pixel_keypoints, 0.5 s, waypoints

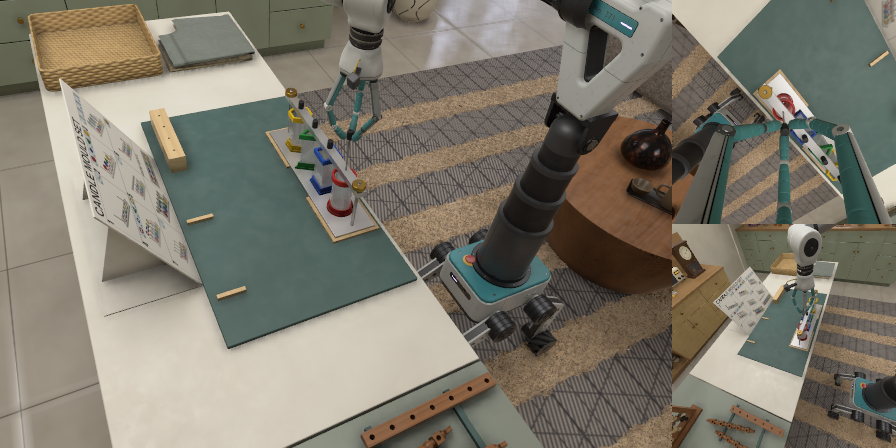R 31 -189 1064, -10 68 73, -72 -55 41, 13, tips 0 -11 200, 13 7 199, -11 7 200. Base. Camera 1664, 10 -68 -73

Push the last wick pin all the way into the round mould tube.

R522288500518367503510360497t500515495i483490493m517490493 B500500500
